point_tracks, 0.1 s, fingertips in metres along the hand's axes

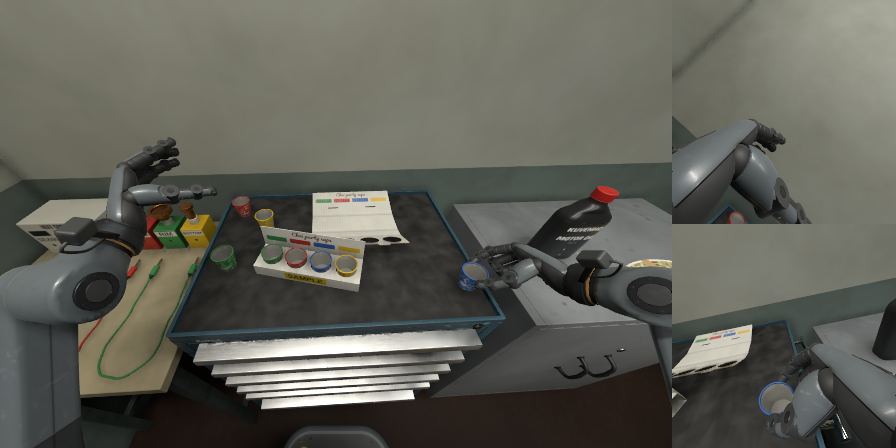R 302 100 470, -69 41 60, 33 -57 76, 25, tips 16 16 123, 26 72 125, 6 44 67, -13 41 60. L -258 -95 391, 63 -49 61, 71 68 -19, 96, tips 17 13 122, 29 -106 123, 6 -107 125, -18 -107 121. Camera 464, 0 -73 -69
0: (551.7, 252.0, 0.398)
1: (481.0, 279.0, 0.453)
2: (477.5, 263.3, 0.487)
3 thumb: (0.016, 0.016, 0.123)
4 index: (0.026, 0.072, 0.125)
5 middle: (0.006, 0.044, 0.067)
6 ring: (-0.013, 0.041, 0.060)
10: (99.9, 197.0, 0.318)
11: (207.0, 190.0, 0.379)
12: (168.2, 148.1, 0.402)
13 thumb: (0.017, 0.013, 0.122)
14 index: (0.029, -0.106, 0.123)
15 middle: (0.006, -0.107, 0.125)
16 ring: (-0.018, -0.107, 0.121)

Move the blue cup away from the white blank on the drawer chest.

0: (552.0, 262.6, 0.401)
1: (481.2, 285.8, 0.460)
2: (478.7, 274.8, 0.484)
3 thumb: (0.018, 0.020, 0.124)
4 index: (0.026, 0.068, 0.124)
10: (100.2, 196.9, 0.318)
11: (207.1, 189.9, 0.380)
12: (168.3, 148.1, 0.402)
